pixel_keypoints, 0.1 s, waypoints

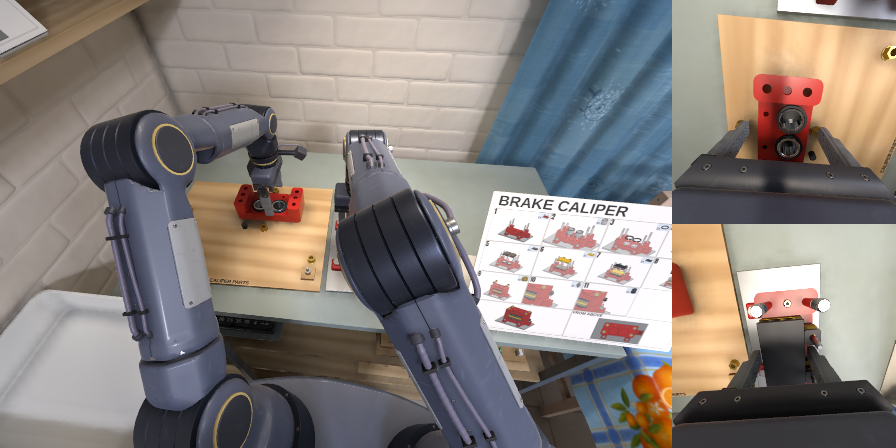R 54 7 710, 0 64 77, 100 5 -5, 65. L -168 -74 801, 1 64 77, -10 77 -63, 98. Base. Head 12 50. Camera 1462, 0 -64 -77

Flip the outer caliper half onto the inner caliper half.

R524449500504502500539504501 L430410511 B501500500 E501500
